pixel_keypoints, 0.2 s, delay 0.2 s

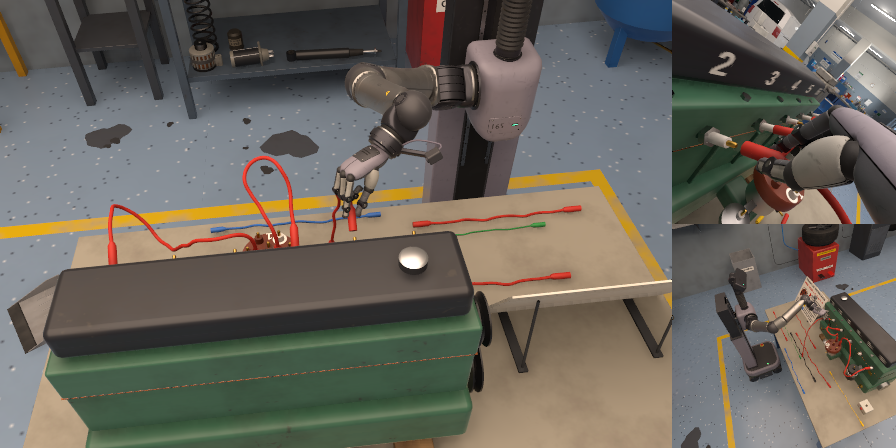R 30 -26 1069, -16 90 41, -84 10 -54, 0, tips 19 32 105, 15 55 108, 5 29 64, -8 31 86. Base. Camera 1102, -4 -69 -72

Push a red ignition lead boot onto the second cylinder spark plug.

R528394497522488500510490497t499510497i500492498m500500500r500499499 B500500500
